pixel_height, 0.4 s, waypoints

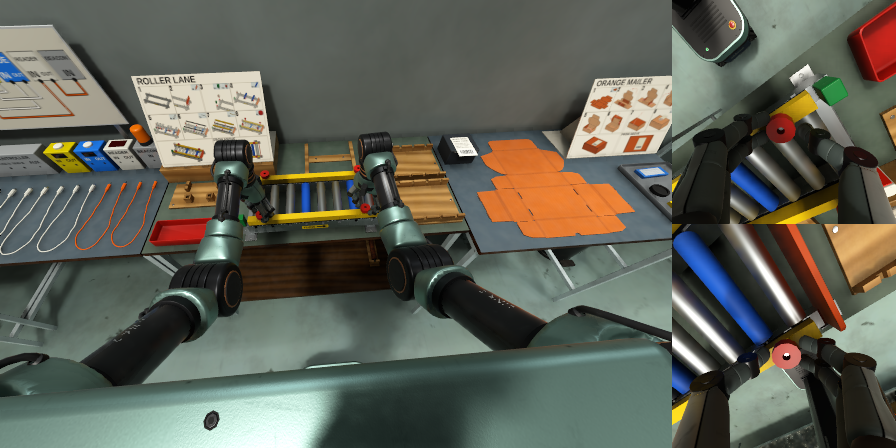R 94 631 490, 0 100 0, 90 0 -44, 31, tips 0 -24 145, 12 24 147, -12 23 147. L -242 630 462, 0 100 0, -83 0 55, 31, tips 0 24 145, 12 -23 147, -12 -24 147. Base. Camera 731, 0 83 56, 100 0 0

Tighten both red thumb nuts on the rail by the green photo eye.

R364206100499397500502t500499500i500500500m500502500 L259213100500398501502t500501500i500499499m500500500 B500500500
